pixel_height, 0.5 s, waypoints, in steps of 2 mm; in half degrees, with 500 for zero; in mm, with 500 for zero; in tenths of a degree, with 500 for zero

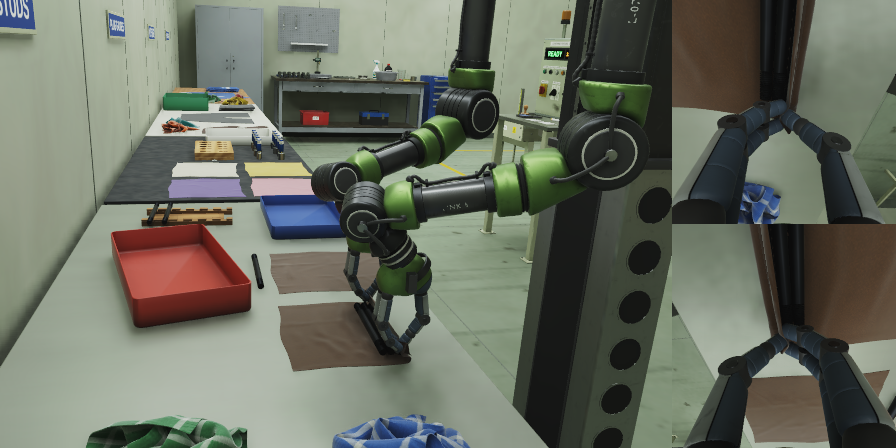R 79 461 1085, 0 100 0, -98 0 -20, 0, tips 0 -5 146, 12 5 147, -12 6 147. L 124 461 886, 1 100 0, 98 -1 21, 0, tips 0 6 146, 12 -6 147, -12 -6 147. Base. Camera 1316, 1 29 96, 100 -4 0

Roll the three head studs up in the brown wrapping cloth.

R366290428500500500500t500525485i500480490m500480490 L399339427500500500500t500476486i500520490m500519491 B500500500
